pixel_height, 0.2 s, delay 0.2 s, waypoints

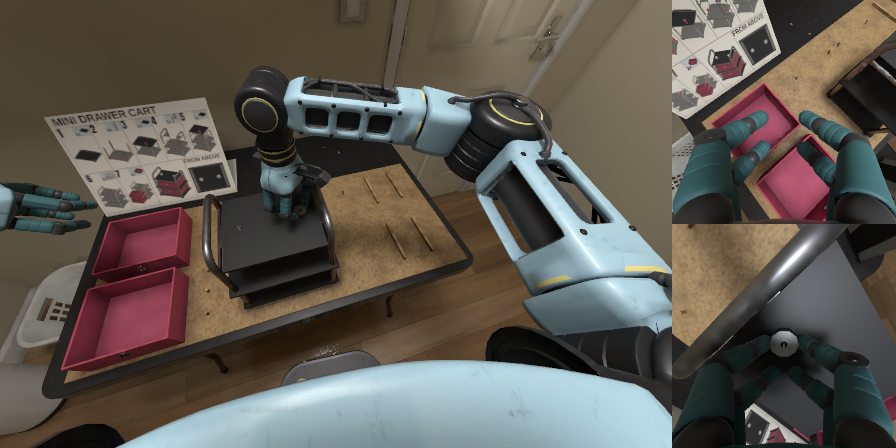R -94 372 305, 0 100 0, -40 0 -92, 22, tips 18 -19 131, 19 19 131, -19 12 129, -19 -12 129. L -479 323 257, 23 82 52, 91 0 -41, 30, tips 19 22 131, 19 -24 131, -19 -23 131, -19 22 131. Base. Camera 601, 0 82 58, 100 0 0

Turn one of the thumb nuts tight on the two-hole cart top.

R290211229500422500511t500494500i500506500m500508501r500492501 L073210278500500500499t500500500i500500500m500499500r500500500 B500500500
